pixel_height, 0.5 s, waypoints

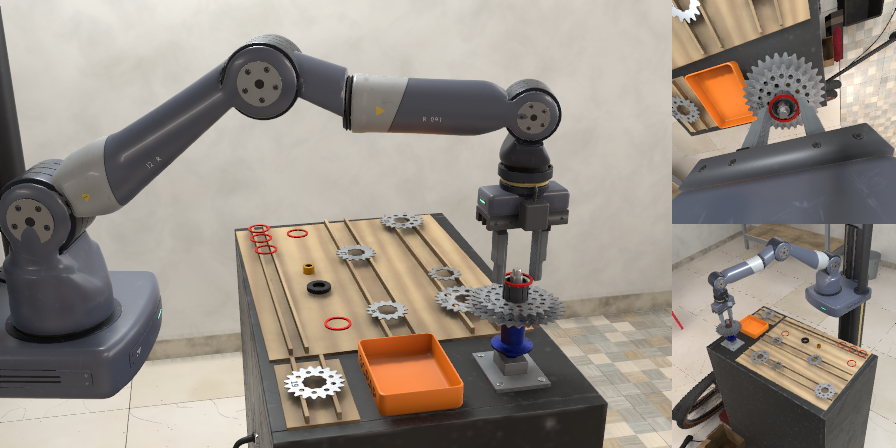R 240 467 1020, -1 100 0, 98 1 21, 42. Base. Camera 624, -1 36 93, 100 1 0

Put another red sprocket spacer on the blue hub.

R515279145500500500490 B500500500
